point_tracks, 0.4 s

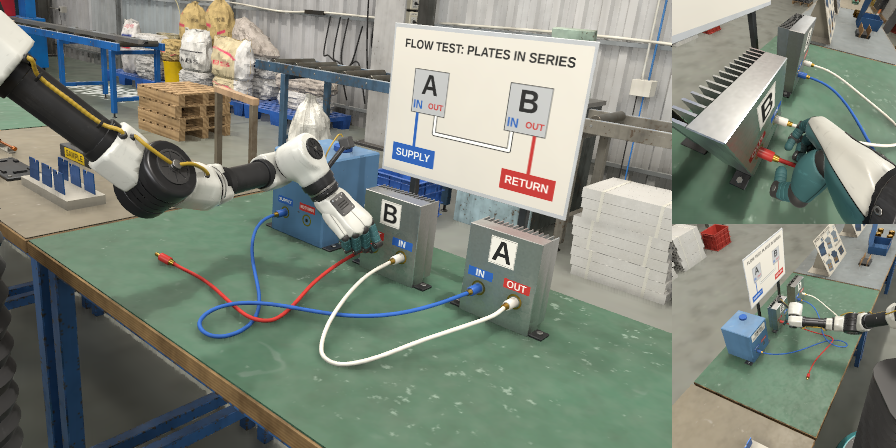R 47 45 1294, 14 70 70, 72 42 -56, 15, tips 17 26 106, 17 67 107, 6 44 74, -10 40 66, -22 39 59. Base. Camera 1347, 7 -94 -33
0: (351.4, 202.0, 1.210)
1: (352.4, 241.8, 1.304)
2: (365.1, 249.3, 1.284)
3: (0.017, 0.026, 0.106)
4: (0.017, 0.067, 0.107)
5: (0.006, 0.044, 0.074)
6: (-0.010, 0.040, 0.066)
7: (-0.022, 0.039, 0.059)
base: (0.000, 0.000, 0.000)

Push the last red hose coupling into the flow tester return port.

0: (337.2, 192.8, 1.164)
1: (337.3, 233.2, 1.260)
2: (352.2, 239.7, 1.244)
4: (0.017, 0.067, 0.108)
5: (0.006, 0.043, 0.074)
6: (-0.010, 0.040, 0.065)
